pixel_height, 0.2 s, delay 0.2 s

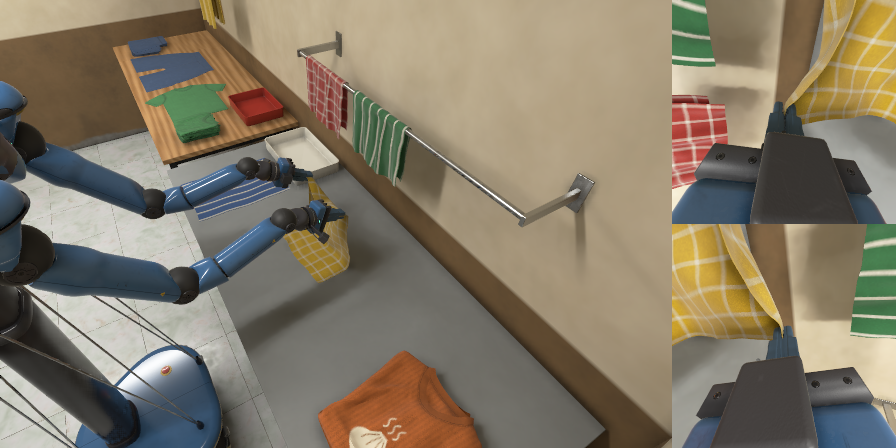R 3 863 934, 72 40 57, 32 -92 25, 2. L -109 856 1130, 85 41 35, -38 91 -15, 6. Base. Camera 1133, -1 70 72, 100 1 0

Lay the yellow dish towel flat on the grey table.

R343217244499501500498 L312179252500500500494 B500500500
